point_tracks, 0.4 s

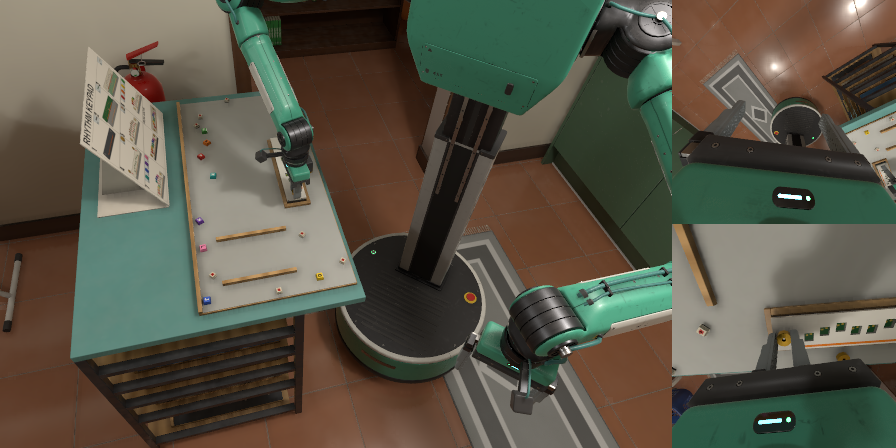R -115 -96 1369, -6 63 78, -35 -74 57, 20. L 263 257 792, -6 63 78, -87 -41 26, 110. Base. Camera 1063, 6 -63 -78
0: (294.5, 158.8, 1.276)
1: (296.8, 194.4, 1.358)
2: (292.6, 184.6, 1.380)
10: (520.3, 348.1, 0.698)
11: (457.2, 359.7, 0.809)
12: (532.9, 398.8, 0.774)
base: (0.000, 0.000, 0.000)

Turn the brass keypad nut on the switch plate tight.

0: (294.3, 158.6, 1.275)
1: (293.3, 193.2, 1.359)
2: (295.8, 185.5, 1.378)
10: (520.4, 348.1, 0.698)
11: (457.2, 359.7, 0.809)
12: (532.9, 398.8, 0.774)
